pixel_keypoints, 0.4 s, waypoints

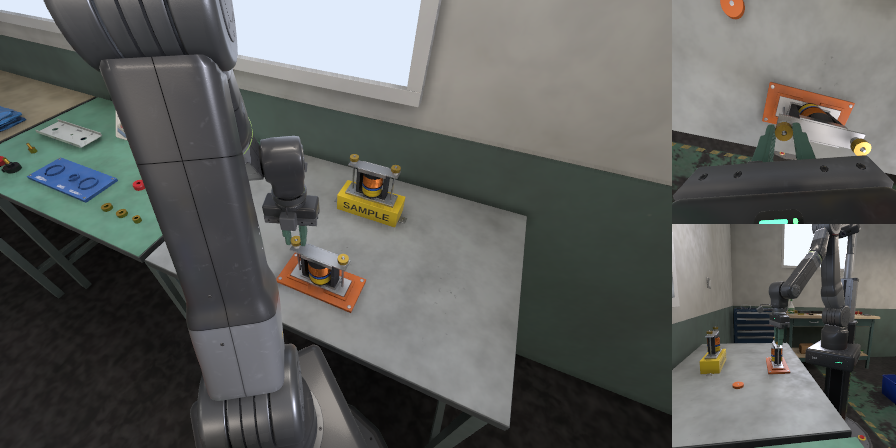R -93 35 750, 0 69 73, 99 7 -7, 24. Base. Head -27 47. Camera 1508, 0 -69 -73

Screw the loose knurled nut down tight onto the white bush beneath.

R454464501457518505462525496 B500500500 E501500
